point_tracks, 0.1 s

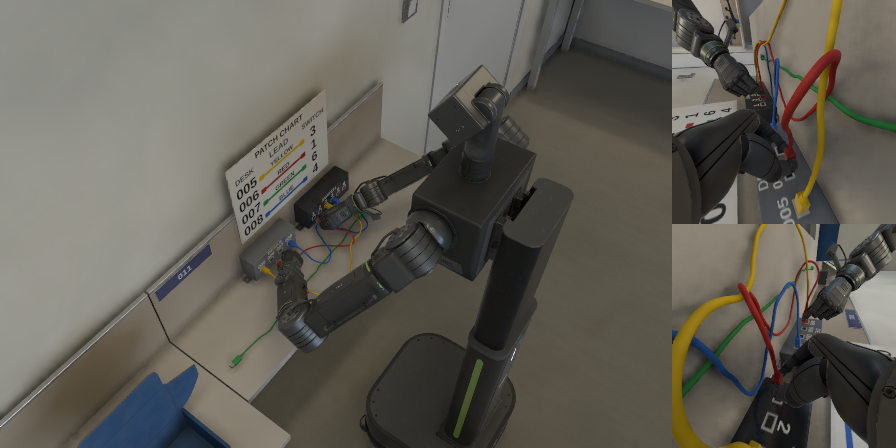R -37 -4 1978, -58 10 81, -60 62 -50, 4, tips 13 27 104, 13 51 105, 5 37 54, -9 35 49, -18 35 44. L -161 125 1875, -59 9 80, -60 62 -51, 4, tips 13 -28 104, 13 -51 105, 5 -38 53, -9 -36 47, -18 -35 43. Base. Camera 1554, -2 -64 -77
0: (345.5, 217.8, 1.881)
1: (325.6, 219.4, 1.984)
2: (320.9, 224.1, 1.972)
3: (0.013, 0.027, 0.104)
4: (0.013, 0.051, 0.105)
5: (0.005, 0.037, 0.054)
6: (-0.009, 0.035, 0.049)
7: (-0.018, 0.035, 0.044)
10: (303.5, 262.8, 1.779)
11: (279.3, 266.9, 1.869)
12: (284.3, 261.8, 1.881)
13: (0.013, -0.028, 0.104)
14: (0.013, -0.051, 0.105)
15: (0.005, -0.038, 0.053)
16: (-0.009, -0.036, 0.047)
17: (-0.018, -0.035, 0.043)
base: (0.000, 0.000, 0.000)

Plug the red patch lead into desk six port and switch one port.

0: (343.4, 216.8, 1.882)
1: (323.5, 218.6, 1.985)
2: (319.7, 222.6, 1.975)
3: (0.014, 0.032, 0.103)
4: (0.014, 0.046, 0.104)
10: (302.6, 262.1, 1.779)
11: (278.9, 265.9, 1.870)
12: (283.1, 261.5, 1.881)
13: (0.014, -0.041, 0.100)
14: (0.015, -0.040, 0.101)
16: (-0.009, -0.035, 0.047)
